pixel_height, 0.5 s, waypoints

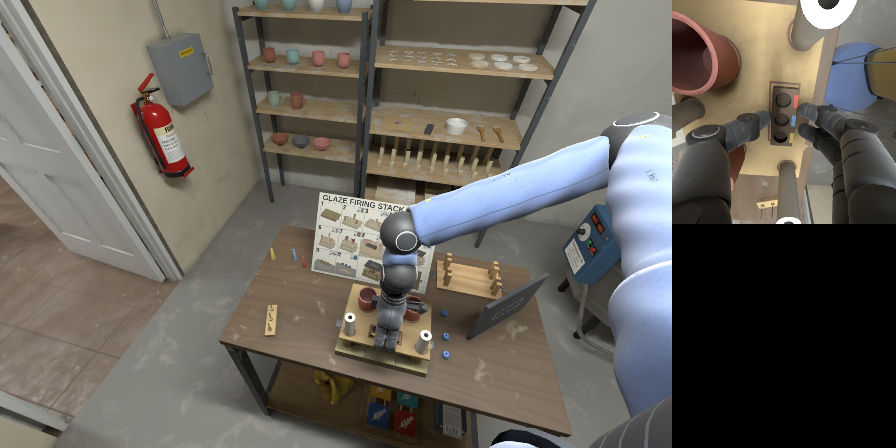R 135 784 399, 0 100 0, -23 0 -97, 37, tips 0 -29 176, 15 29 178, -15 31 177. Base. Camera 907, 0 68 73, 100 0 0

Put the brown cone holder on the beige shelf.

R383322153500499500490t500504502i500495501m500494501 B500500500
